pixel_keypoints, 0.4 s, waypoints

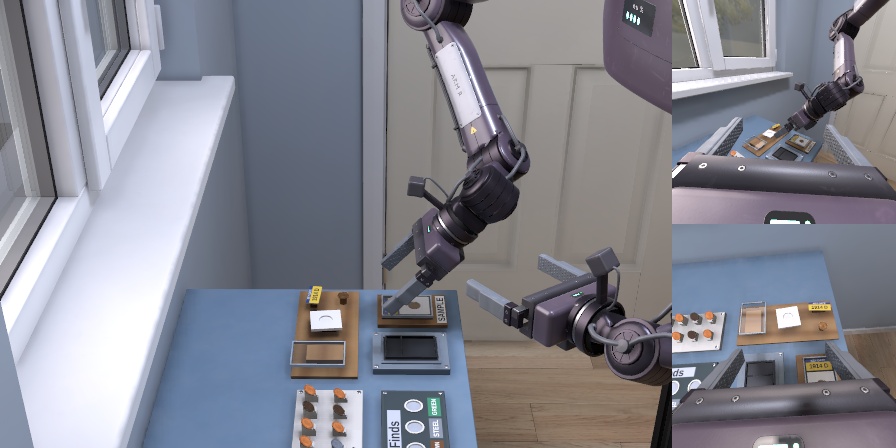R 85 90 1514, -67 64 39, 1 -51 86, 110. L 219 66 1231, -56 -35 75, 83 -24 50, 110. Camera 948, -2 -86 -51

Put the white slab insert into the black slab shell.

R574526513522624524520578498 L745638500711558500634599500
